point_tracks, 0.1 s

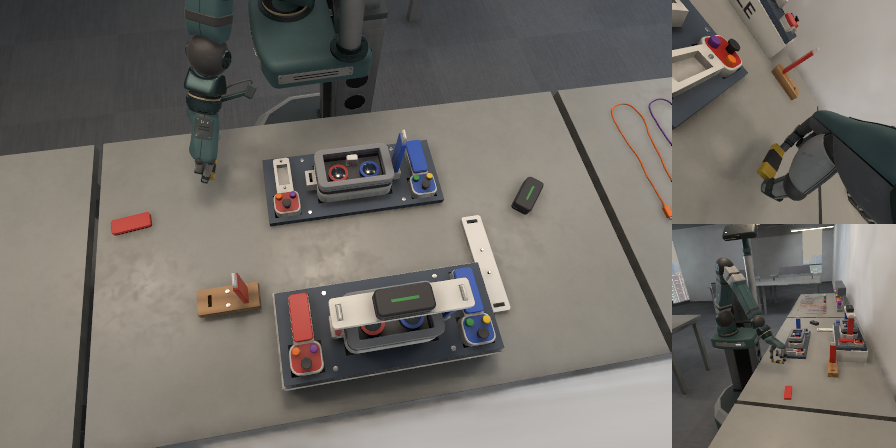R -280 -122 878, -30 39 87, 0 91 -41, 31, tips 15 13 124, 16 74 125, 7 44 65. Base. Camera 826, 3 -39 -92
0: (206.7, 134.0, 0.774)
1: (206.7, 156.5, 0.889)
2: (203.5, 176.7, 0.868)
3: (0.015, 0.013, 0.124)
4: (0.016, 0.074, 0.125)
5: (0.007, 0.044, 0.065)
base: (0.000, 0.000, 0.000)

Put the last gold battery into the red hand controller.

0: (237.5, 131.5, 0.763)
1: (236.2, 158.5, 0.876)
2: (235.6, 172.9, 0.862)
3: (0.015, 0.020, 0.124)
4: (0.016, 0.067, 0.124)
5: (0.006, 0.044, 0.064)
